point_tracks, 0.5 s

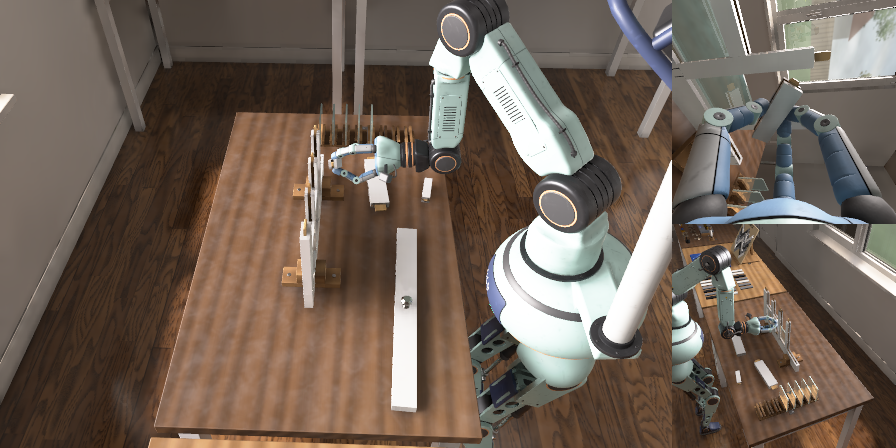R 6 -158 1372, -99 3 13, -5 -98 -17, 14, tips 0 -27 148, 7 5 148, -8 5 147. Base. Camera 1097, 0 -69 -72
0: (387.5, 154.9, 1.356)
1: (337.7, 164.3, 1.374)
2: (337.0, 150.2, 1.369)
3: (0.000, -0.027, 0.148)
4: (0.007, 0.005, 0.148)
5: (-0.008, 0.005, 0.147)
base: (0.000, 0.000, 0.000)

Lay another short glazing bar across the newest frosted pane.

0: (379.8, 162.2, 1.379)
1: (330.0, 163.6, 1.383)
2: (330.4, 155.2, 1.381)
3: (0.000, -0.010, 0.141)
4: (0.005, -0.007, 0.144)
5: (-0.004, -0.007, 0.142)
